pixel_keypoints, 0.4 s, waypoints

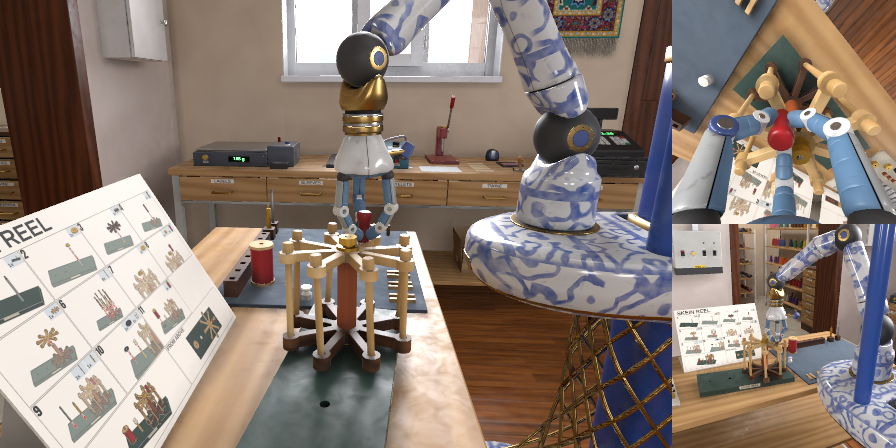R 43 10 728, 2 96 28, 11 28 -95, 10, tips 0 -16 146, 9 7 145, -10 6 145. Base. Camera 405, 0 -96 -28

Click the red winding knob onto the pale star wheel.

R527388499525499502529508495t500524486i479482483m521482483 B500500500
